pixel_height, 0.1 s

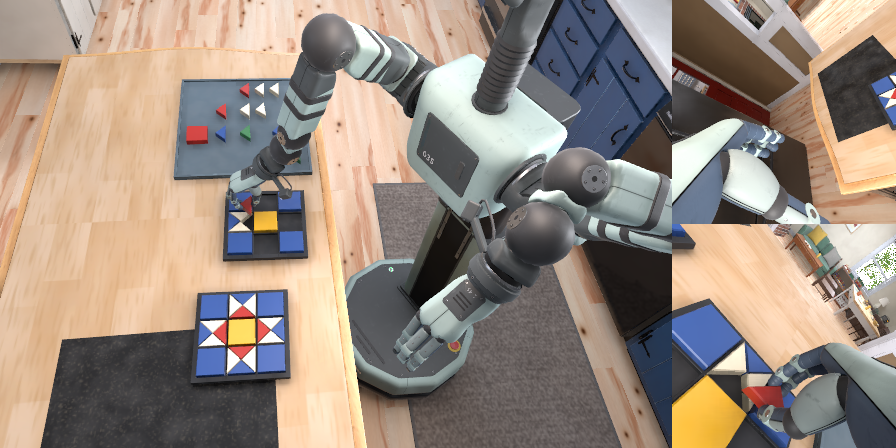R -141 964 708, 0 100 -1, -100 0 -9, 18, tips 13 22 104, 20 52 106, 5 53 105, -9 36 47. L 174 610 250, 1 100 0, 82 -1 57, 81, tips 13 10 103, 18 -89 104, 3 -89 105, -11 -90 102. Base. Camera 1021, 7 82 56, 100 -8 0

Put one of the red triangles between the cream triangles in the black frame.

R246212054500499500485t501510497i499494498m500495498r500500500 L430328417499500501500 B500500500
